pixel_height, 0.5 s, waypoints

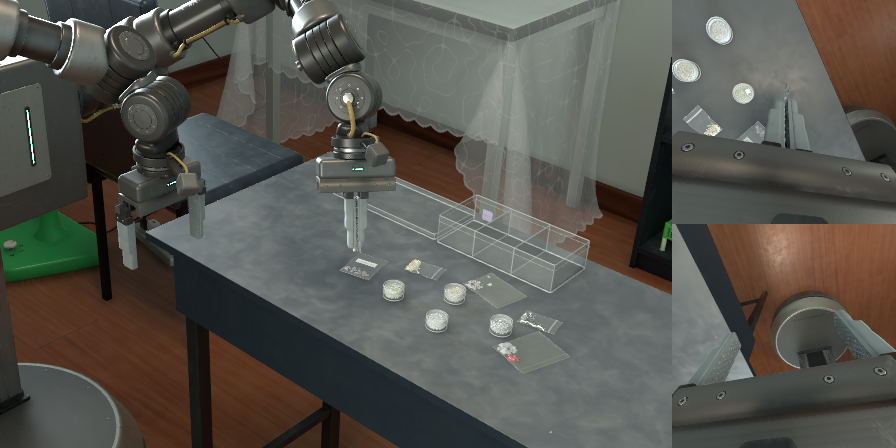R -221 748 1262, 0 100 0, -67 0 -74, 110. L 54 754 1301, 4 94 -34, -99 0 -12, 2. Camera 857, 2 49 87, 100 -3 0

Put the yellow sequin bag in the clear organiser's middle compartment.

R163243109 L474200123492436495498
